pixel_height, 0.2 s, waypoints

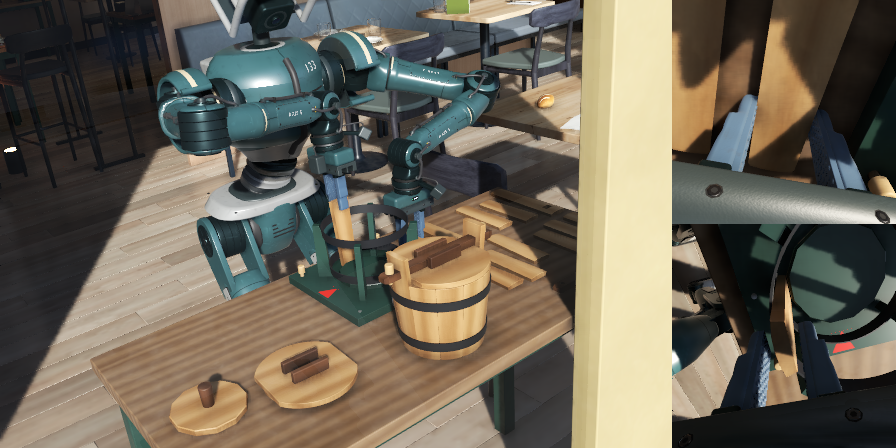R -60 595 1441, 6 100 -8, 58 -10 -81, 24. L 94 743 1540, 0 100 0, -81 0 -58, 40. Base. Camera 756, -4 41 91, 99 11 0

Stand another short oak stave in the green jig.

R337201163500500500500 L410236015500500500490 B500500500
